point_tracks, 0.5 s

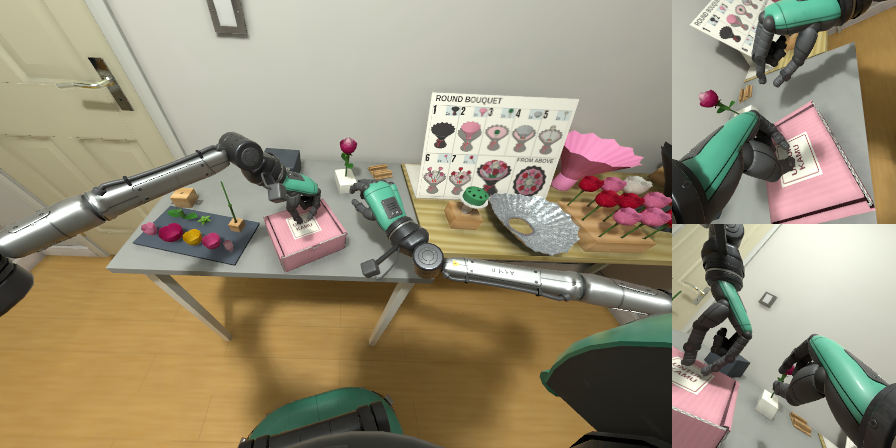R 45 -65 532, -42 -20 88, -21 -93 -31, 4, tips 15 33 124, 15 61 126, 6 43 74, -10 40 66, -21 39 60. L -77 -17 552, -6 69 73, -84 36 -41, 5, tips 15 -33 124, 16 -61 126, 6 -44 75, -10 -40 67, -21 -39 60. Base. Camera 489, 3 -66 -75
0: (384.9, 201.8, 0.426)
1: (354.7, 200.5, 0.535)
2: (352.8, 190.9, 0.528)
3: (0.015, 0.033, 0.124)
4: (0.015, 0.061, 0.126)
5: (0.006, 0.043, 0.074)
6: (-0.010, 0.040, 0.066)
7: (-0.021, 0.039, 0.060)
10: (301.7, 175.2, 0.465)
11: (299.4, 217.9, 0.547)
12: (308.3, 214.4, 0.557)
13: (0.015, -0.033, 0.124)
14: (0.016, -0.061, 0.126)
15: (0.006, -0.044, 0.075)
16: (-0.010, -0.040, 0.067)
17: (-0.021, -0.039, 0.060)
base: (0.000, 0.000, 0.000)

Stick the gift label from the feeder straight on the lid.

0: (384.9, 201.9, 0.426)
1: (354.7, 200.6, 0.535)
2: (352.9, 190.9, 0.528)
4: (0.016, 0.060, 0.126)
10: (304.5, 180.3, 0.468)
11: (301.8, 222.0, 0.550)
12: (310.7, 218.4, 0.560)
13: (0.015, -0.033, 0.125)
14: (0.015, -0.062, 0.125)
16: (-0.010, -0.040, 0.066)
